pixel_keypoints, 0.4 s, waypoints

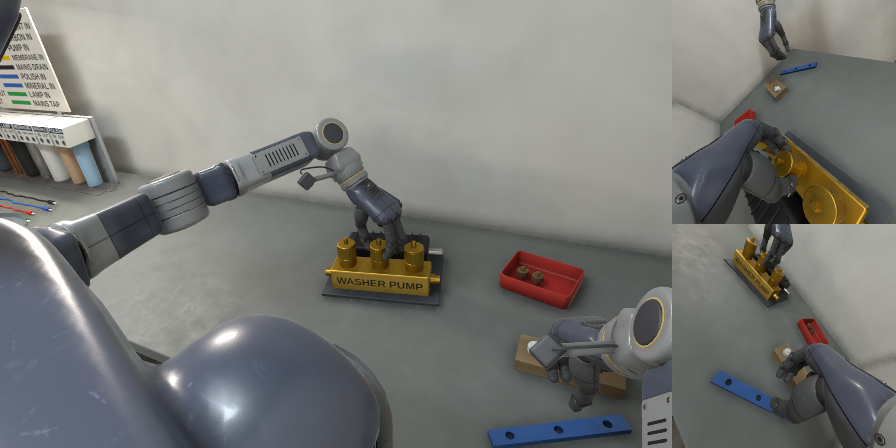R 300 210 562, 11 85 51, 0 -52 86, 28, tips 15 26 125, 24 68 126, 7 69 126, -10 41 66, -22 39 59. L 86 49 863, 11 85 51, -78 -24 57, 31, tips 14 -23 124, 24 -69 125, 6 -69 126, -10 -43 56, -22 -42 51. Base. Camera 594, -11 -85 -51

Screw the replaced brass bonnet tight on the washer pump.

R748638499t500500500i500500500m500500500r500500500l500500500 L538455498528532496556539503t500503500i500497500m500497500r500500500l501500501 B500500500
